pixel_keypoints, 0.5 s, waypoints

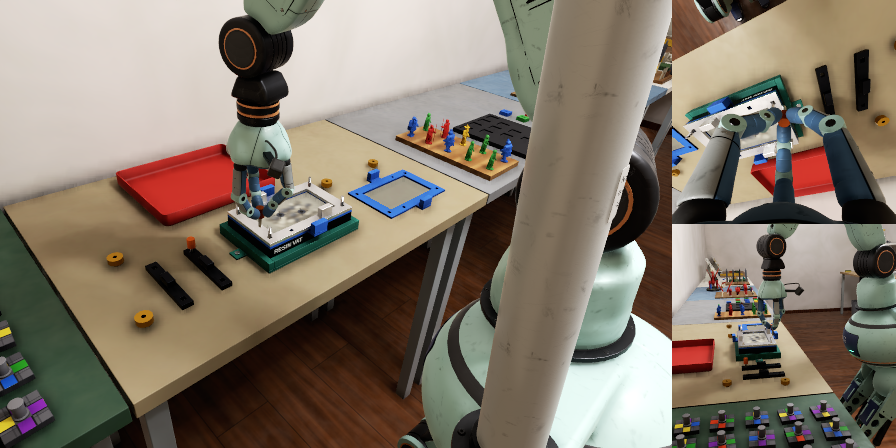R -122 -26 726, -8 83 55, -99 -13 6, 7, tips 0 -11 146, 10 6 146, -11 6 146. Base. Camera 509, 8 -83 -55

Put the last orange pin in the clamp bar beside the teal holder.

R379438477400541477370535479t500527482i468481471m534481471
